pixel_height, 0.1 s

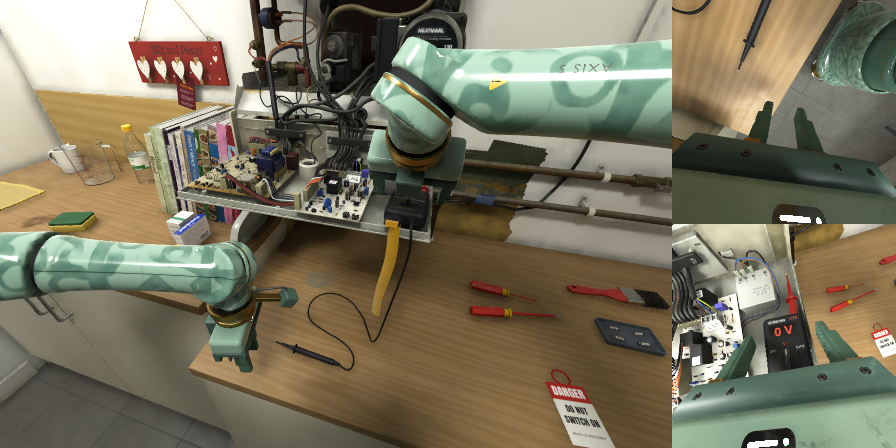R 118 213 403, 19 79 58, 95 0 -32, 84. L -157 486 292, 0 100 0, -1 0 -100, 31. Base. Head 16 34. Camera 599, 0 57 82, 100 0 0

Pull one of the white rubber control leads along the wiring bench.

R413182410499500500496 L235351151500458493500 B500500500
